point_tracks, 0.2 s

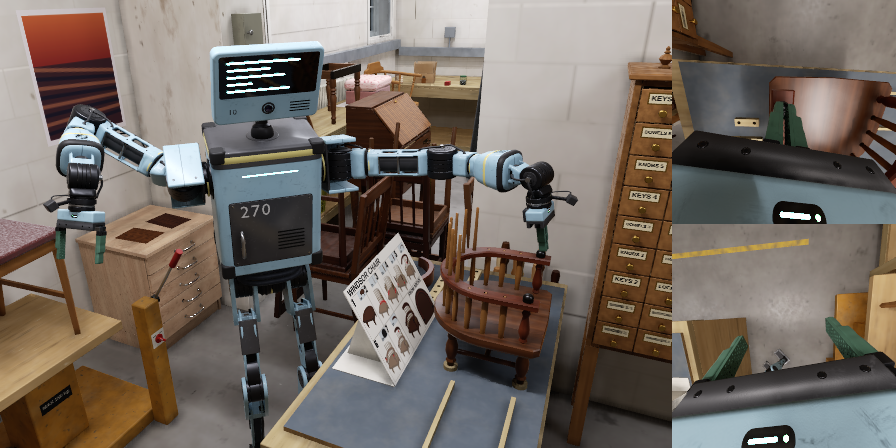R -666 85 1383, -7 100 6, -96 -8 27, 110. L 596 64 1526, 20 94 26, -58 33 -74, 5. Base. Camera 1755, -2 -92 -39
0: (80.6, 209.8, 1.375)
1: (99.7, 258.3, 1.365)
2: (58.4, 253.3, 1.400)
10: (538.7, 205.3, 1.494)
11: (541.3, 246.7, 1.517)
12: (543.8, 243.6, 1.535)
base: (0.000, 0.000, 0.000)

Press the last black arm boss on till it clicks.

0: (80.7, 209.8, 1.375)
1: (99.8, 258.3, 1.365)
2: (58.5, 253.4, 1.400)
10: (537.7, 198.6, 1.493)
11: (538.5, 242.6, 1.501)
12: (544.7, 234.6, 1.549)
